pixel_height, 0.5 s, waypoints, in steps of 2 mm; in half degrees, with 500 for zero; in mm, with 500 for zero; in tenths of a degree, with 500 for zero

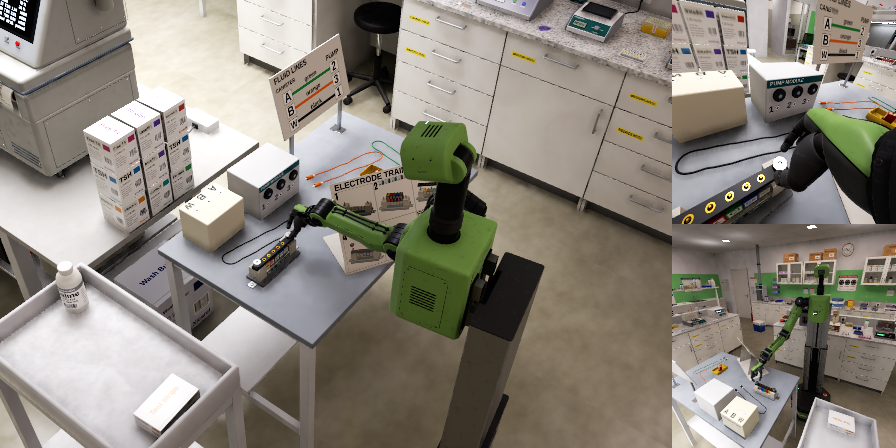R -94 1607 1689, -43 90 -4, -9 0 100, 16, tips 12 26 124, 17 71 125, 7 44 64, -10 43 57. Base. Camera 2586, 2 68 73, 100 -3 0

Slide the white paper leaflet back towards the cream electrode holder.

R304193563527489484517t503486501i499510500m500499510r500497510 B500500500
